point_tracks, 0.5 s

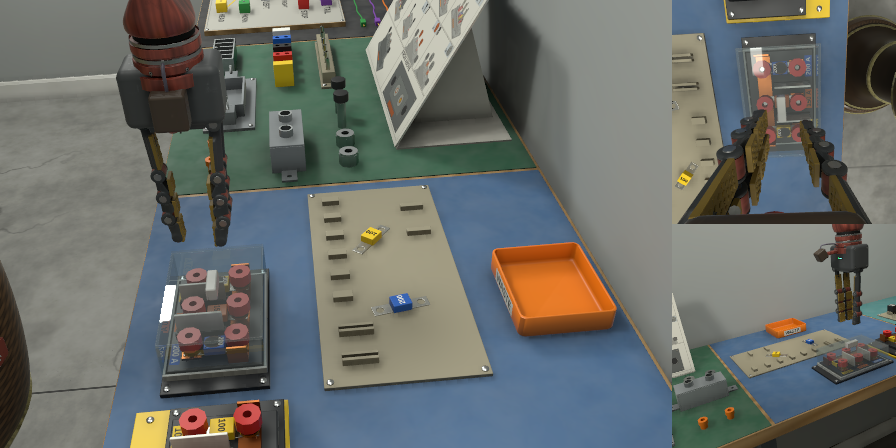R -145 -4 766, 4 82 57, -100 7 -3, 32. Camera 583, -4 -82 -57
0: (178.4, 116.4, 0.697)
1: (222.0, 217.5, 0.767)
2: (172.4, 221.1, 0.765)

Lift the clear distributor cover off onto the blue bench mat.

0: (185.1, 144.5, 0.713)
1: (227.1, 241.1, 0.782)
2: (178.4, 244.8, 0.780)
